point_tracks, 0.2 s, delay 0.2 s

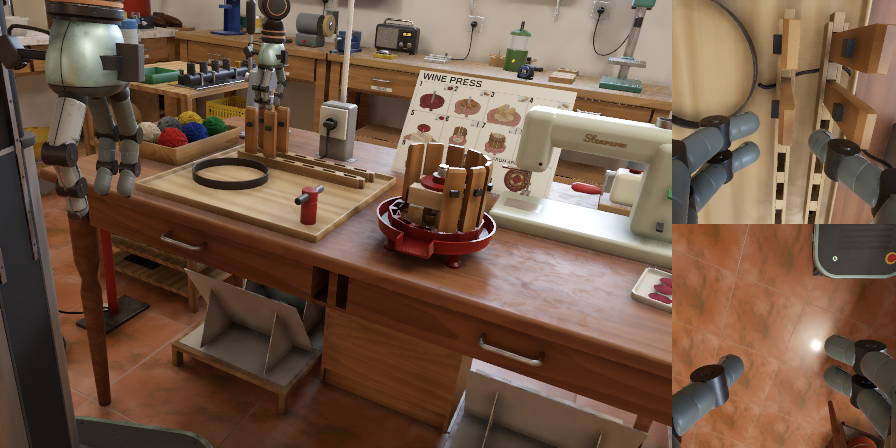R -222 -32 499, -9 94 32, 5 -32 95, 54, tips 0 -36 145, 12 35 146, -12 35 146. L -167 -315 1387, -8 91 41, 45 -33 83, 33, tips 0 25 146, 12 -24 147, -12 -24 147. Base. Camera 470, 8 -91 -41
0: (87.6, 53.7, 0.461)
1: (75.2, 199.8, 0.464)
2: (113.2, 179.1, 0.534)
3: (0.000, -0.036, 0.145)
4: (0.012, 0.035, 0.146)
5: (-0.012, 0.035, 0.146)
10: (271.6, 52.5, 1.338)
11: (275.7, 99.5, 1.409)
12: (264.4, 102.4, 1.365)
13: (0.000, 0.025, 0.146)
14: (0.012, -0.024, 0.147)
15: (-0.012, -0.024, 0.147)
base: (0.000, 0.000, 0.000)

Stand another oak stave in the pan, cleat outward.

0: (87.5, 53.7, 0.461)
1: (75.0, 200.0, 0.463)
2: (113.3, 179.1, 0.534)
3: (0.000, -0.037, 0.145)
10: (271.8, 56.3, 1.344)
11: (274.7, 103.2, 1.410)
12: (265.8, 105.5, 1.375)
13: (0.000, 0.019, 0.146)
14: (0.012, -0.019, 0.147)
15: (-0.012, -0.018, 0.147)
